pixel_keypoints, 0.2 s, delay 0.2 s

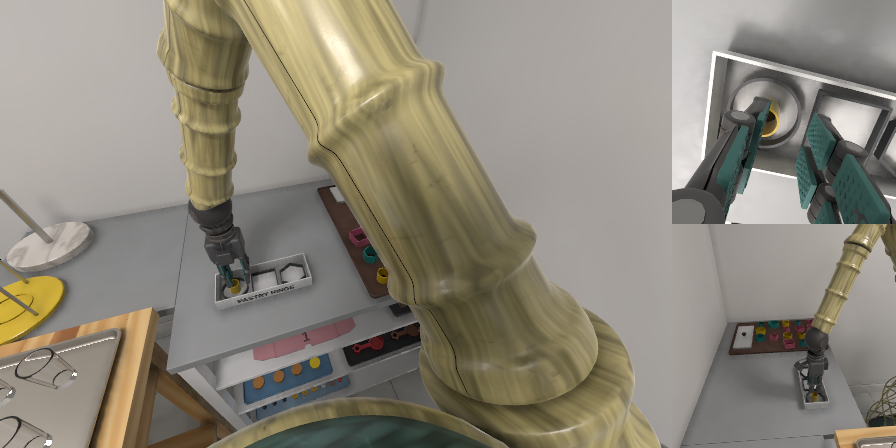R -270 139 715, 1 76 64, 96 -18 20, 34. Base. Head -24 41. Camera 1479, 0 -76 -66

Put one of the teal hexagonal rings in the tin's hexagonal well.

R428509524425558526448556515 B500500500
